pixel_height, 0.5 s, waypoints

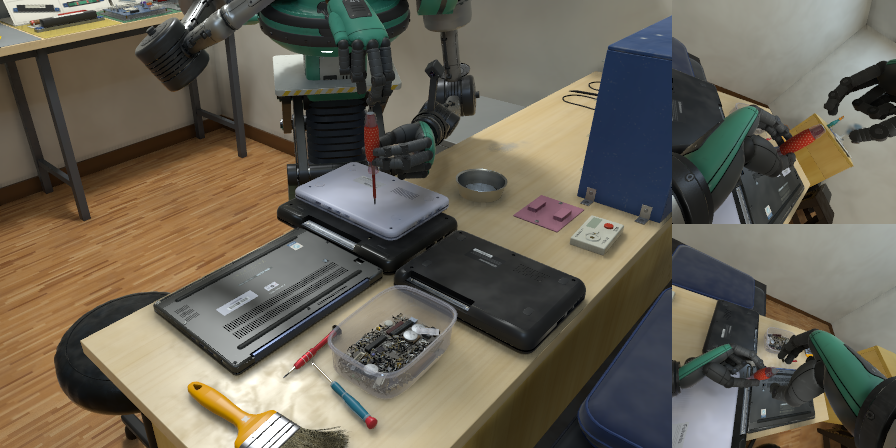R 43 296 885, 0 100 0, 36 0 -93, 40, tips 15 19 124, 24 74 125, 6 74 125, -10 41 66, -22 39 60. L 55 396 880, -89 1 -46, -46 2 89, 16, tips 15 -30 124, 23 -62 126, 6 -60 125, -10 -43 56, -22 -41 51. Base. Camera 584, -1 51 86, 100 2 0

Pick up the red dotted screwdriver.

R368091287500500501499t500500500i500500500m500500500r500500499l500500500 L375152188500500500485t503481494i498513495m500506498r500500500l501500500 B500500500
